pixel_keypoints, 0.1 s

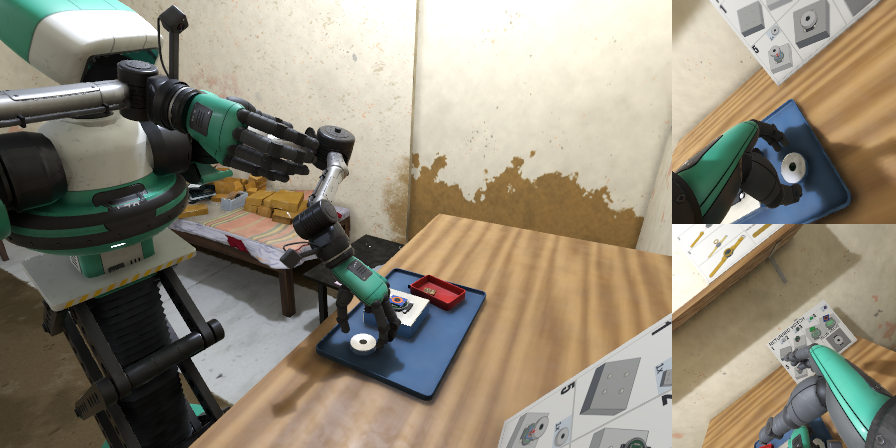R -54 -116 538, 88 17 44, 34 42 -84, 96, tips 15 -12 123, 21 106 124, 4 106 125, -13 107 122, -28 104 102. L 50 196 729, 3 92 39, -85 -18 49, 59, tips 15 -10 124, 24 -84 125, 6 -84 125, -10 -40 66, -21 -39 59. Base. Camera 502, -3 -92 -39

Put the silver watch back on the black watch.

R367330500 L526576503506652505547674501t500500500i500500500m500500500r500500500l500500500 B500500500
